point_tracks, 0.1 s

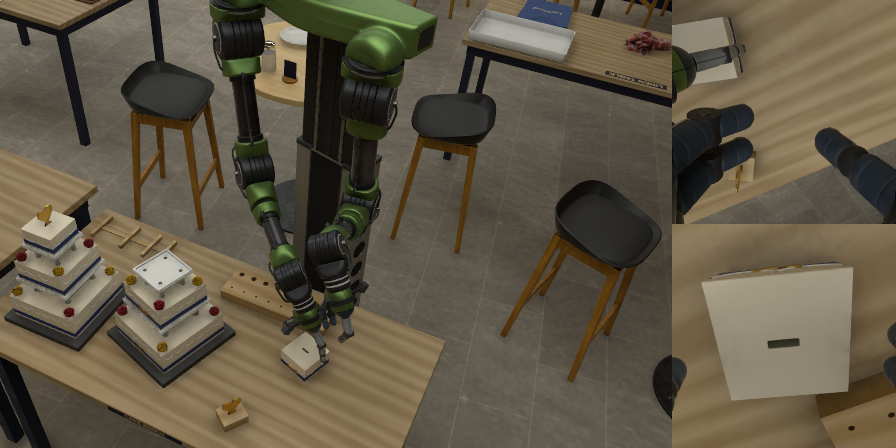R -87 341 1845, -7 74 67, -72 -50 48, 124, tips 0 -71 145, 12 70 147, -12 70 146. L -1 264 1613, -8 75 66, 53 59 -61, 38, tips 0 28 145, 12 -27 146, -12 -27 147. Base. Camera 2293, 7 -75 -66
0: (306.5, 315.0, 1.765)
1: (322.5, 357.4, 1.810)
2: (287.5, 327.6, 1.880)
3: (0.000, -0.071, 0.145)
4: (0.012, 0.070, 0.147)
5: (-0.012, 0.070, 0.146)
10: (338.6, 296.5, 1.534)
11: (340.9, 336.8, 1.596)
12: (328.7, 320.9, 1.631)
13: (0.000, 0.028, 0.145)
14: (0.012, -0.027, 0.146)
15: (-0.012, -0.027, 0.147)
base: (0.000, 0.000, 0.000)

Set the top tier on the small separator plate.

0: (306.7, 319.2, 1.778)
1: (322.5, 361.4, 1.822)
2: (287.9, 331.7, 1.893)
3: (0.000, -0.070, 0.146)
5: (-0.012, 0.069, 0.147)
10: (338.5, 296.3, 1.534)
11: (340.9, 336.7, 1.596)
12: (328.6, 320.7, 1.631)
13: (0.000, 0.029, 0.145)
15: (-0.012, -0.027, 0.146)
